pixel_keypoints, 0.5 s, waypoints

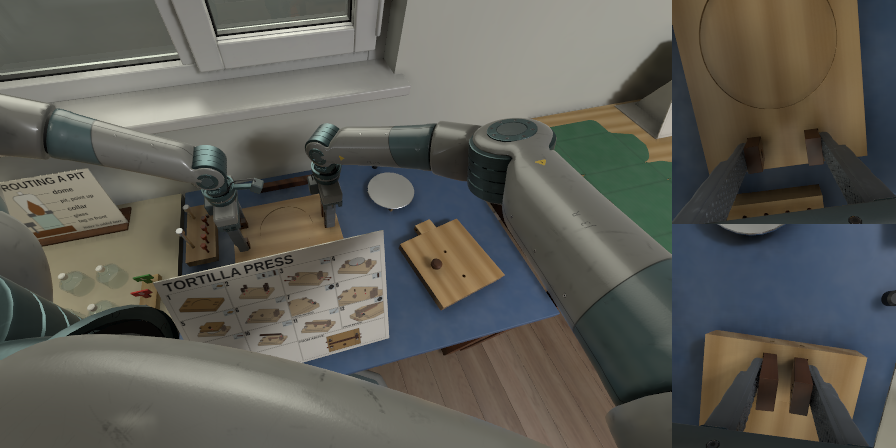R -24 -27 824, -1 54 84, 25 82 -52, 51. L -260 25 794, -1 53 85, 24 82 -51, 83. Base. Head 16 57. Camera 737, 0 -54 -84

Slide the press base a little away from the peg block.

R506457483503489473507502498 L408487484420539497418510473 B500500500 E499500
